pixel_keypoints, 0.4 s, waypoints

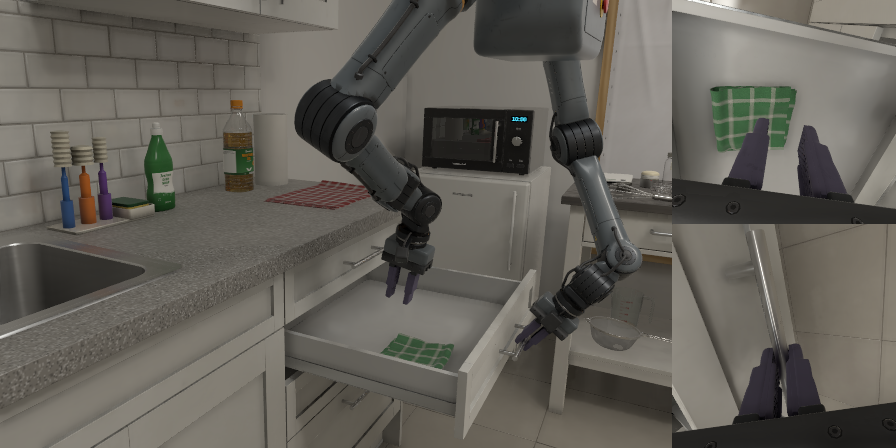R 439 273 1284, -54 69 47, 68 69 -23, 12. L 135 148 1175, -14 91 40, -85 -32 41, 30. Base. Camera 1220, 1 -97 -24

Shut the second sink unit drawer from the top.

R677613538641655536646664538 L572526501550595501571608501 B500500500
